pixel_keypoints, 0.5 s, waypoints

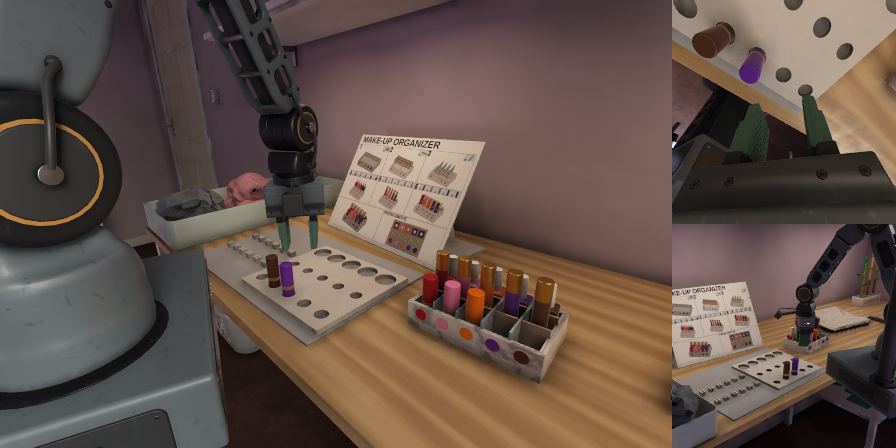R -63 27 601, 6 94 33, 100 -5 -2, 38. Base. Camera 358, -5 -94 -33

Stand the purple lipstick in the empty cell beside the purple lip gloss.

R440445545431541543462539543 B500500500
